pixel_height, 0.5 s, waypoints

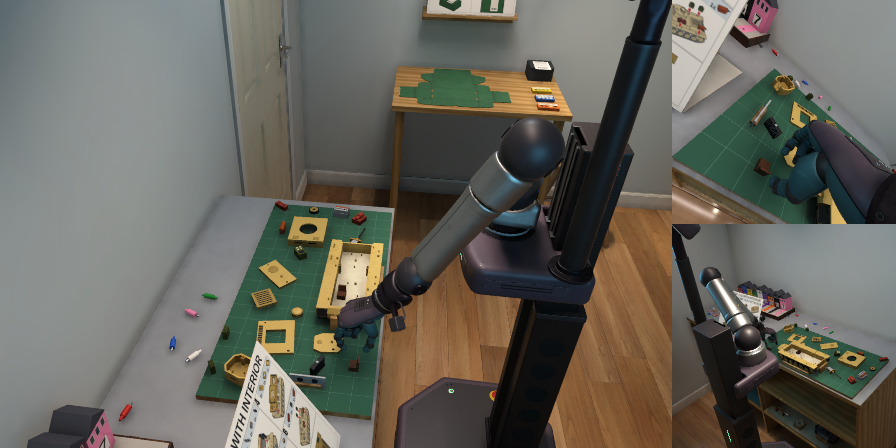R 44 937 850, 0 100 0, -99 0 12, 20, tips 14 22 124, 15 71 125, 6 43 74, -10 40 66, -21 39 60. Base. Camera 1010, 0 58 82, 100 0 0

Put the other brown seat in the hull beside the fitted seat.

R353354056500500500501t500500500i500499500m500500500r500500499l500500500 B500500500
